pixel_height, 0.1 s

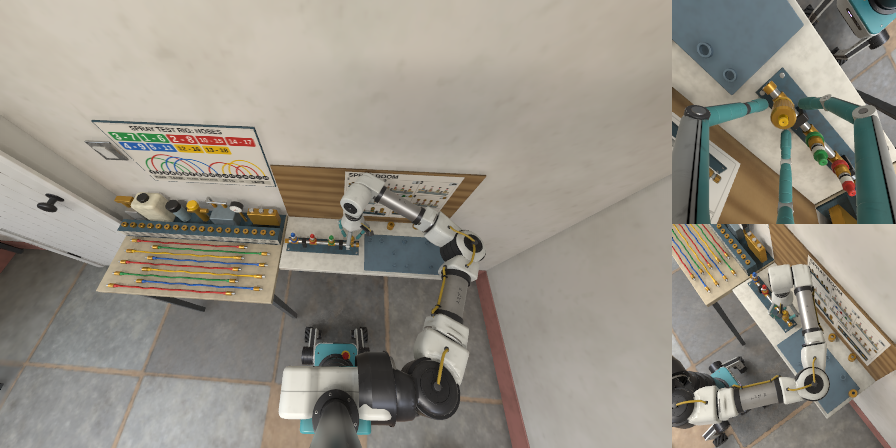R 58 892 407, 0 100 0, -97 0 -26, 46, tips 0 -30 200, 26 13 199, -23 17 200. Base. Camera 981, 0 88 47, 100 0 0

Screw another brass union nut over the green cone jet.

R349238091500500500501t500501500i499502501m498498500 B500500500
